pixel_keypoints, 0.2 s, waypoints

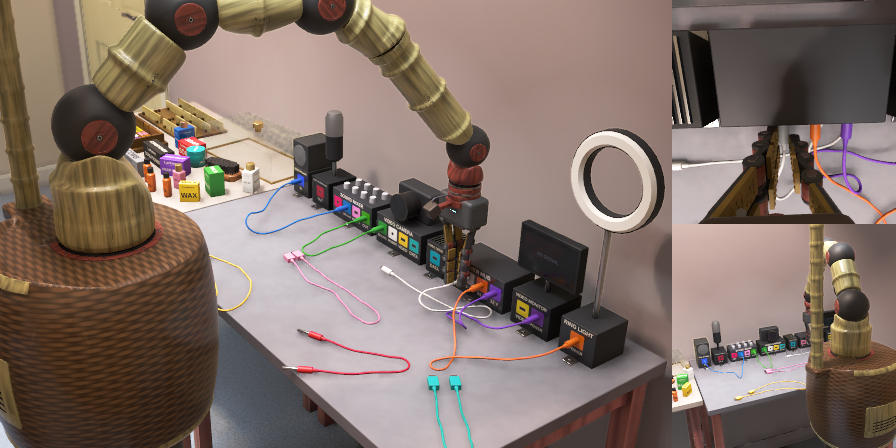R 247 104 1749, -1 91 42, 58 35 -73, 11. Base. Camera 1697, 0 -90 -43

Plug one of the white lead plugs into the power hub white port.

R626493501619570499626576504 B500500500
